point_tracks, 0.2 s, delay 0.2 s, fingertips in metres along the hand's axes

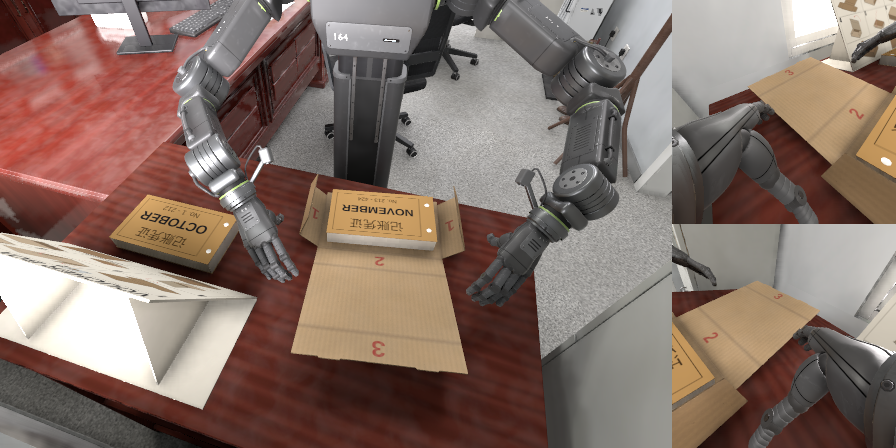R -87 41 652, 49 50 72, 26 70 -66, 81, tips 13 -30 90, 18 109 90, 3 109 92, -11 106 91, -27 97 79. L 254 74 628, -47 40 79, 48 -63 61, 81, tips 12 31 89, 18 -110 89, 3 -111 91, -11 -111 87, -26 -106 69. Base. Camera 1399, 1 -65 -76
0: (245.3, 211.6, 0.565)
1: (284.0, 225.9, 0.685)
2: (293.3, 266.1, 0.618)
3 thumb: (0.013, -0.030, 0.090)
4 index: (0.018, 0.109, 0.090)
5 middle: (0.003, 0.109, 0.092)
6 ring: (-0.011, 0.106, 0.091)
7 little: (-0.027, 0.097, 0.079)
10: (537.8, 239.7, 0.533)
11: (482.4, 245.3, 0.658)
12: (469.2, 284.6, 0.597)
13 thumb: (0.012, 0.031, 0.089)
14 index: (0.018, -0.110, 0.089)
15 middle: (0.003, -0.111, 0.091)
16 ring: (-0.011, -0.111, 0.087)
17 little: (-0.026, -0.106, 0.069)
base: (0.000, 0.000, 0.000)

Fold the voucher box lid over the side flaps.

0: (246.8, 231.0, 0.577)
1: (285.7, 238.4, 0.697)
2: (295.4, 280.3, 0.634)
3 thumb: (0.013, -0.030, 0.089)
4 index: (0.018, 0.110, 0.090)
5 middle: (0.003, 0.111, 0.090)
6 ring: (-0.011, 0.111, 0.088)
7 little: (-0.026, 0.105, 0.070)
10: (529.7, 258.6, 0.547)
11: (476.1, 257.5, 0.672)
12: (462.1, 298.1, 0.613)
14 index: (0.017, -0.110, 0.090)
17 little: (-0.026, -0.105, 0.069)
